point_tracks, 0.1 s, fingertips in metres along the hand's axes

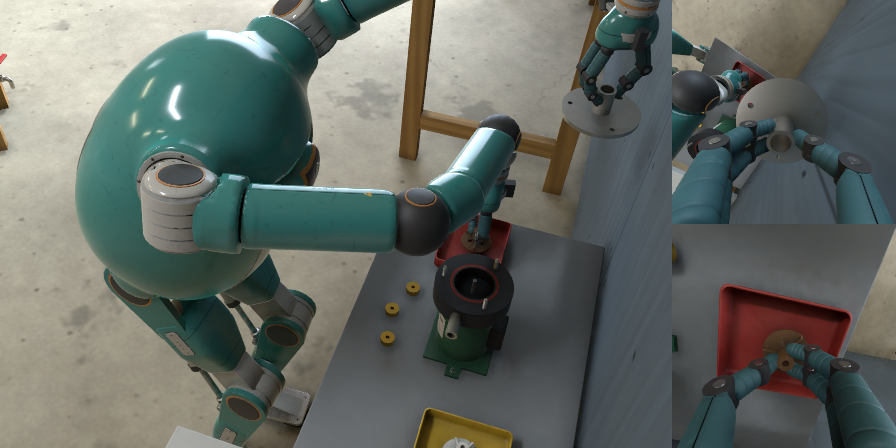R 269 16 1439, 0 69 72, 9 -72 69, 5, tips 0 -12 145, 12 10 146, -12 9 146. L 427 -208 1200, 0 69 73, 98 -12 12, 18, tips 0 17 145, 12 -17 146, -12 -19 146. Base. Camera 1098, 1 -69 -73
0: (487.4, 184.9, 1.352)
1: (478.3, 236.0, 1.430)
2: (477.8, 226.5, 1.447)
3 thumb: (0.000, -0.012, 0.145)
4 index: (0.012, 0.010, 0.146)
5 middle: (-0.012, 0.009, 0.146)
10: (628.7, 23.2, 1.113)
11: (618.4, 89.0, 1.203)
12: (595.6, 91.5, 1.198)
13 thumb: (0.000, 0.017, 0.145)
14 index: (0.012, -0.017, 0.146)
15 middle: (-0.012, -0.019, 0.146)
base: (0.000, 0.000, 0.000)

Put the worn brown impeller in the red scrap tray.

0: (487.6, 183.6, 1.350)
1: (478.5, 234.1, 1.430)
2: (478.0, 226.3, 1.443)
3 thumb: (0.000, 0.008, 0.135)
4 index: (0.012, -0.007, 0.138)
5 middle: (-0.012, -0.006, 0.139)
10: (628.7, 21.7, 1.111)
11: (613.9, 88.2, 1.200)
12: (600.0, 89.7, 1.197)
13 thumb: (0.000, -0.010, 0.131)
14 index: (0.012, 0.004, 0.137)
15 middle: (-0.012, 0.007, 0.133)
